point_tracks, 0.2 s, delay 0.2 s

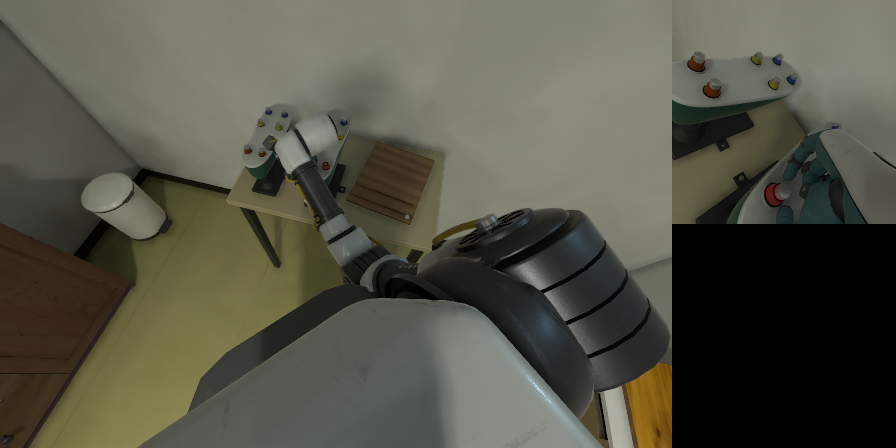R -73 -180 775, 0 48 88, -20 -86 47, 13, tips 12 27 106, 19 66 108, 6 44 65, -10 42 58, -22 40 52. Base. Head -33 61. Camera 785, 0 -48 -88
0: (305.3, 126.9, 0.670)
1: (310.2, 164.5, 0.767)
2: (308.5, 155.9, 0.783)
3: (0.012, 0.027, 0.106)
4: (0.019, 0.066, 0.108)
5: (0.006, 0.044, 0.065)
6: (-0.010, 0.042, 0.058)
7: (-0.022, 0.040, 0.052)
base: (0.000, 0.000, 0.000)
head: (-0.576, 1.067)

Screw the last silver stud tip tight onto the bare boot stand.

0: (307.4, 122.1, 0.655)
1: (312.3, 160.9, 0.753)
2: (310.3, 152.6, 0.767)
3: (0.016, 0.028, 0.106)
4: (0.018, 0.066, 0.108)
5: (0.006, 0.043, 0.074)
6: (-0.010, 0.040, 0.065)
7: (-0.021, 0.039, 0.058)
